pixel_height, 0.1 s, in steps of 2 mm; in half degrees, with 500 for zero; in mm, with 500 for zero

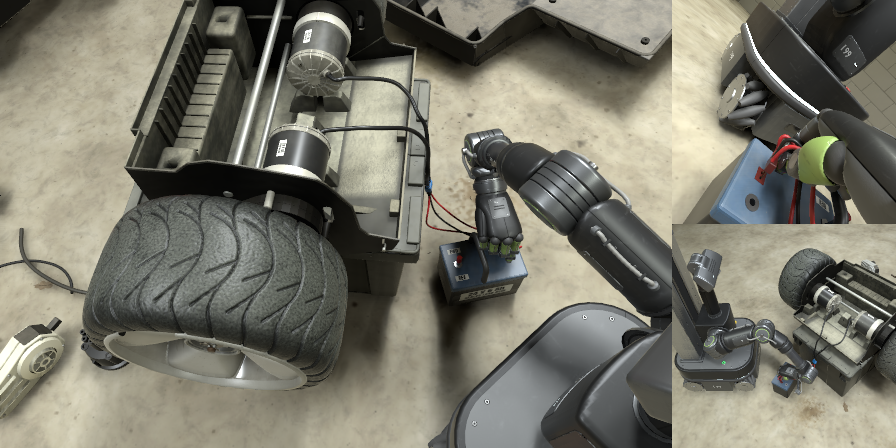R 241 983 447, 6 95 -29, 13 -30 -95, 0, tips 17 54 110, 19 66 112, 6 51 62, -12 48 56, -26 45 51. Camera 1119, -9 88 47, 99 10 0

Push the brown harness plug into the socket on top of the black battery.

R507249070500500500500t501505498i501496500m500500499r500500500l500500500
